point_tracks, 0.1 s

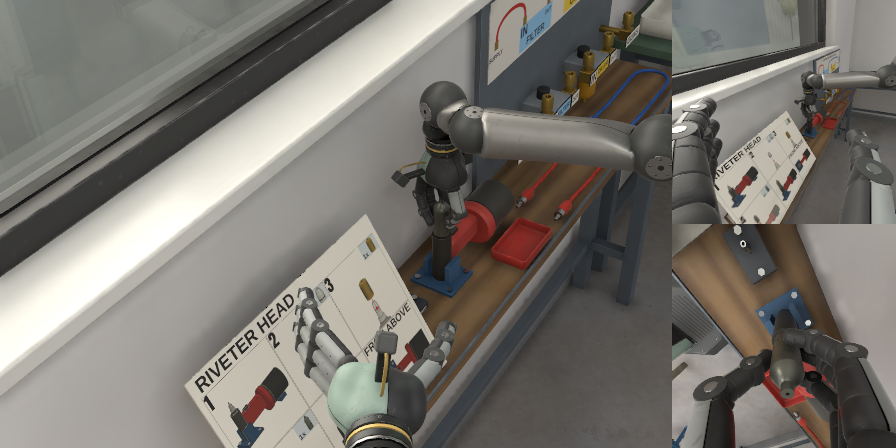R 192 -12 1561, 8 78 62, -49 -52 70, 22, tips 0 -18 144, 23 8 143, 0 22 147, -23 9 143. L 40 104 896, 1 -57 82, 99 12 7, 126, tips 0 76 145, 23 -74 147, 0 -74 147, -23 -74 147. Base. Camera 1127, -8 -78 -62
0: (442.3, 161.2, 1.486)
1: (449.1, 222.4, 1.546)
2: (435.6, 210.3, 1.576)
3: (0.000, -0.018, 0.144)
4: (0.023, 0.008, 0.143)
5: (0.000, 0.022, 0.147)
6: (-0.023, 0.009, 0.143)
10: (376.6, 412.1, 0.797)
11: (443.5, 332.5, 0.901)
12: (302.9, 316.5, 0.891)
13: (0.000, 0.076, 0.145)
14: (0.023, -0.074, 0.147)
15: (0.000, -0.074, 0.147)
16: (-0.023, -0.074, 0.147)
base: (0.000, 0.000, 0.000)

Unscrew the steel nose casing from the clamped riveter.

0: (442.2, 159.6, 1.487)
1: (448.5, 216.9, 1.556)
2: (434.9, 212.3, 1.569)
3: (0.000, 0.002, 0.135)
4: (0.023, 0.006, 0.142)
5: (0.000, 0.002, 0.140)
6: (-0.023, 0.006, 0.142)
10: (376.6, 411.5, 0.798)
11: (443.5, 332.2, 0.901)
12: (303.0, 315.9, 0.891)
